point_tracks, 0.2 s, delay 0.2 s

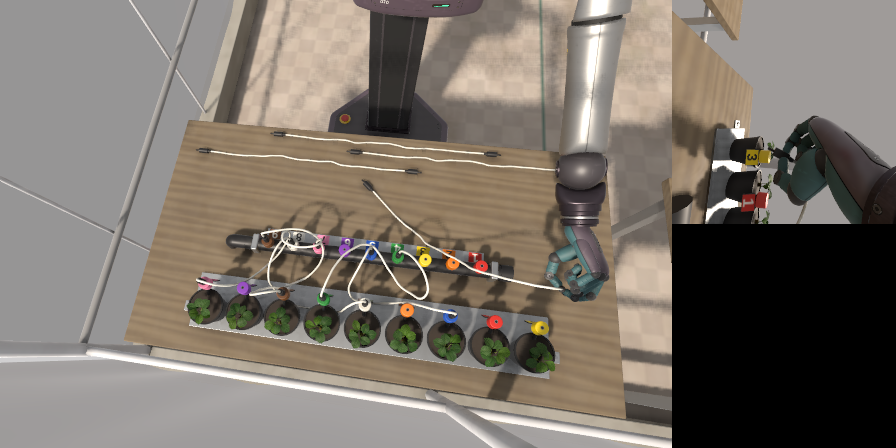R 420 132 736, -47 78 41, 63 62 -47, 0, tips 18 37 105, 19 57 107, 6 45 62, -10 43 55, -22 42 51. Base. Camera 909, -7 -31 -95
0: (604.0, 244.6, 0.687)
1: (551.6, 288.9, 0.741)
2: (561.0, 296.4, 0.732)
3: (0.018, 0.037, 0.105)
4: (0.019, 0.057, 0.107)
5: (0.006, 0.045, 0.062)
6: (-0.010, 0.043, 0.055)
7: (-0.022, 0.042, 0.051)
base: (0.000, 0.000, 0.000)

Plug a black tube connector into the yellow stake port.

0: (589.4, 272.8, 0.693)
1: (544.2, 323.8, 0.711)
2: (554.7, 330.6, 0.705)
3: (0.022, 0.063, 0.085)
4: (0.026, 0.031, 0.085)
7: (-0.022, 0.043, 0.050)
